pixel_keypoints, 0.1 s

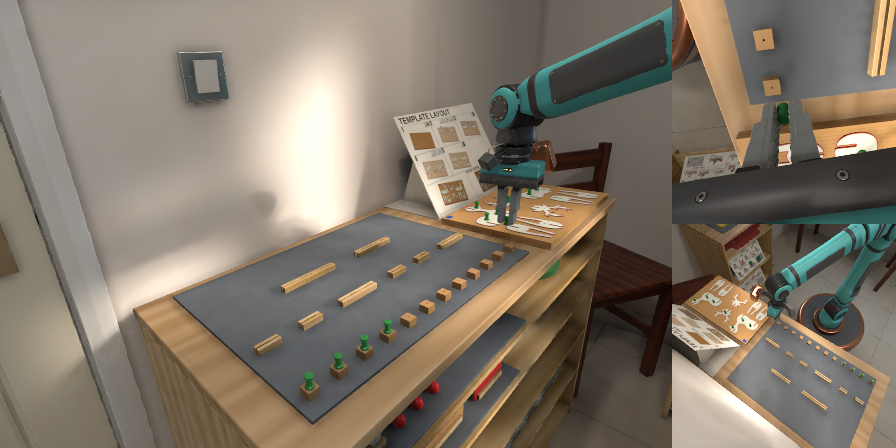R 359 -14 816, 6 94 35, -75 -19 63, 11. Base. Camera 377, -6 -93 -35

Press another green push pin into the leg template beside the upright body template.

R688397561687478563678476554 B500500500
